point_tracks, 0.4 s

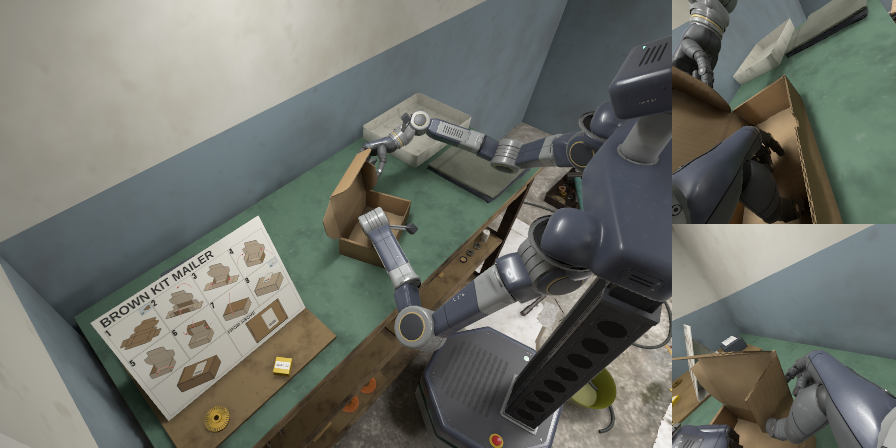R 95 -164 1301, -32 94 -14, -93 -27 26, 36, tips 14 11 125, 14 79 126, 6 43 74, -10 40 66, -21 39 59. L 135 54 1292, 1 67 74, -15 73 -66, 44, tips 15 -6 124, 14 -85 125, 7 -44 73, -10 -40 65, -21 -39 58. Base. Camera 1840, -1 -67 -74
0: (376.1, 137.3, 1.317)
1: (373.0, 173.6, 1.294)
2: (356.5, 169.4, 1.308)
3: (0.014, 0.011, 0.125)
4: (0.014, 0.079, 0.126)
5: (0.006, 0.043, 0.074)
6: (-0.010, 0.040, 0.066)
7: (-0.021, 0.039, 0.059)
10: (380.2, 214.2, 1.203)
11: (376.8, 247.9, 1.271)
12: (378.4, 232.7, 1.313)
13: (0.015, -0.006, 0.124)
14: (0.014, -0.085, 0.125)
15: (0.007, -0.044, 0.073)
16: (-0.010, -0.040, 0.065)
17: (-0.021, -0.039, 0.058)
base: (0.000, 0.000, 0.000)

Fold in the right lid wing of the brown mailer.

0: (375.3, 138.7, 1.316)
1: (368.9, 174.3, 1.295)
2: (357.5, 171.2, 1.306)
3: (0.015, 0.024, 0.124)
4: (0.015, 0.072, 0.126)
10: (379.9, 217.9, 1.213)
11: (376.7, 251.3, 1.280)
12: (378.3, 236.2, 1.323)
13: (0.015, -0.008, 0.125)
14: (0.015, -0.086, 0.125)
